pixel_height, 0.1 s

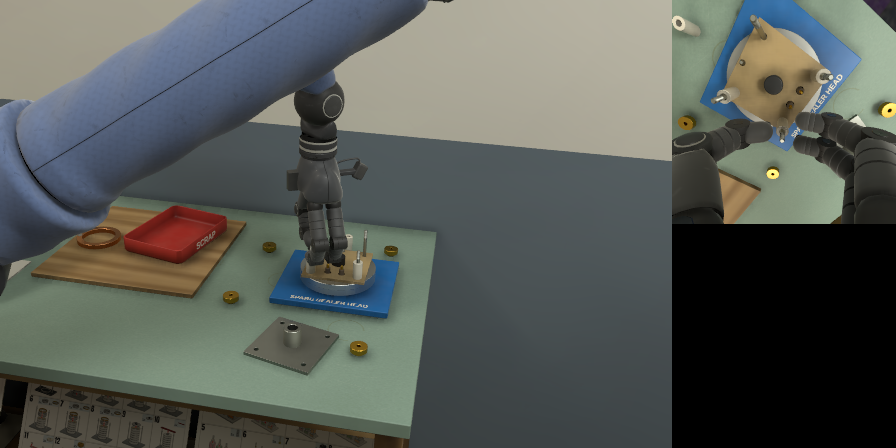R -15 540 1018, 0 100 0, 33 0 -94, 23, tips 0 -24 158, 15 22 160, -15 22 160. Base. Camera 620, 2 43 90, 100 -4 0

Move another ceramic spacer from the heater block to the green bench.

R314260065500500500491t500505500i500496500m500495500 B500500500
